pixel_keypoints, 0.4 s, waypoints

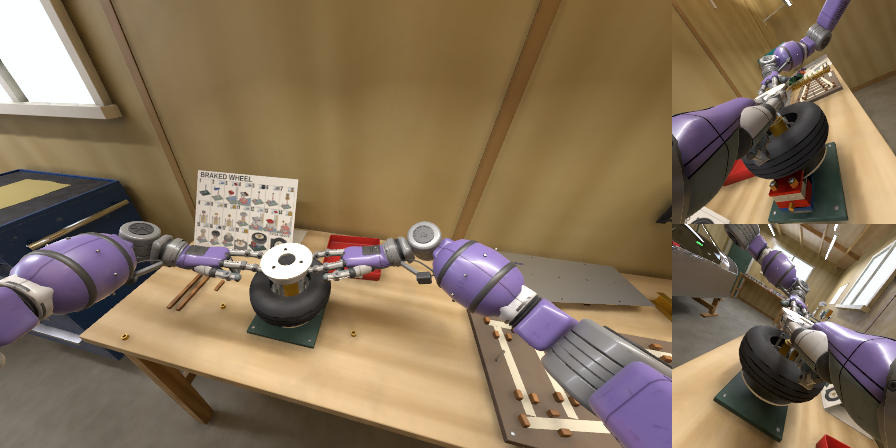R 14 152 545, -44 77 46, -90 -41 -16, 0, tips 55 104 74, 26 140 101, 5 40 64, -19 144 99. L -245 153 545, 44 77 46, -90 41 16, 0, tips 55 -104 74, 22 -139 102, 6 -40 64, -19 -144 99. Base. Head 0 34. Camera 1411, 0 -82 -57

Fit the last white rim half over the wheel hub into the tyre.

R527547519507600518500595518t501500500i500504495m500500500r502501499 L366547520397600518403596518t500500500i510493492m500500500r501499499 B500500500
